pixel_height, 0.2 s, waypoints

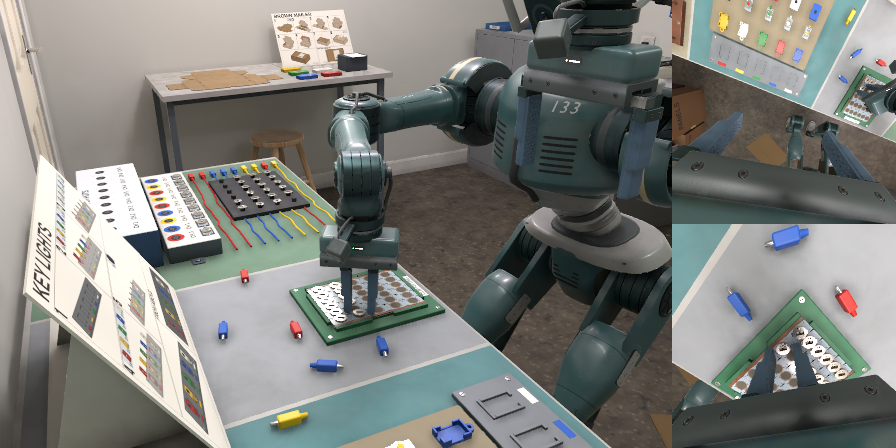R 23 471 750, -1 100 1, -99 -1 15, 24. L 233 193 552, 0 100 0, -54 0 84, 110. Base. Camera 501, -1 41 91, 100 3 0

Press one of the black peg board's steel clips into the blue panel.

R359301033 L573167307 B500500500
